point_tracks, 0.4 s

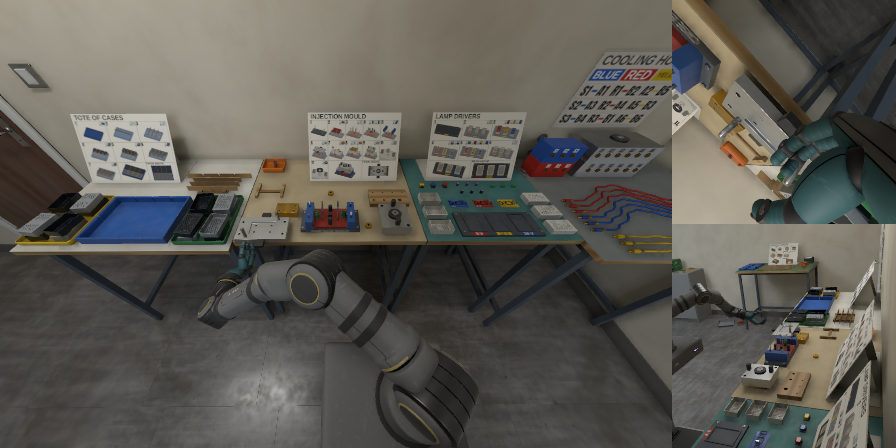R -279 67 703, 0 -95 30, -1 30 95, 31, tips 13 18 104, 20 61 105, 6 61 105. Base. Head 0 48. Camera 674, 0 -67 -74
0: (241.4, 284.0, 0.666)
1: (243.0, 242.6, 0.679)
2: (249.1, 246.1, 0.727)
3: (0.013, 0.018, 0.104)
4: (0.020, 0.061, 0.105)
5: (0.006, 0.061, 0.105)
base: (0.000, 0.000, 0.000)
head: (0.000, 0.837)

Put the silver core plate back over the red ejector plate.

0: (248.7, 292.5, 0.723)
1: (248.8, 254.4, 0.725)
2: (254.3, 255.7, 0.775)
3: (0.013, 0.017, 0.104)
head: (0.002, 0.839)
